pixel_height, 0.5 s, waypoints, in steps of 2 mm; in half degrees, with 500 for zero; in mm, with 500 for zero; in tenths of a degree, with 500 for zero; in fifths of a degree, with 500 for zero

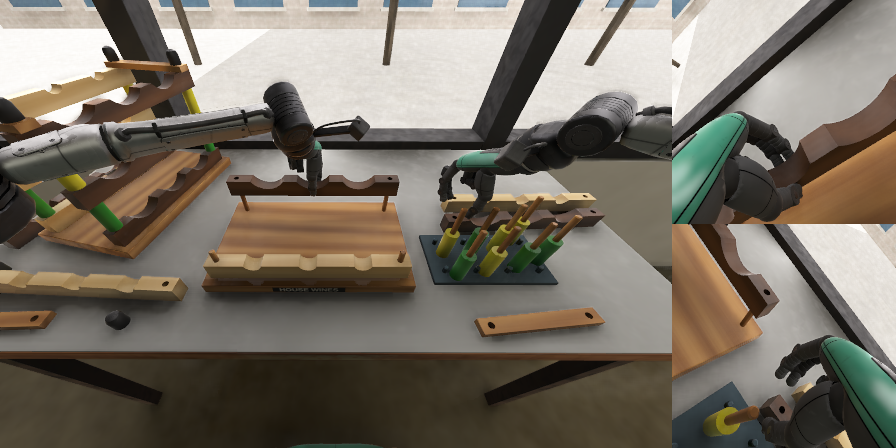R 246 311 366, 0 100 0, -43 0 90, 43, tips 15 17 124, 24 76 125, 6 76 125, -10 41 66, -22 39 59. L -51 323 443, 0 100 0, -1 0 -100, 22, tips 15 -28 124, 24 -65 125, 7 -65 125, -10 -43 56, -22 -42 51. Base. Head 0 30. Camera 1184, 0 71 70, 100 0 0

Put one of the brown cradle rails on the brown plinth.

R457202437t500500499m500500500r500500500l500500500 L314197412500500500485t504466486i498515495m499517493r500500500l501501501 B500500500 E500500
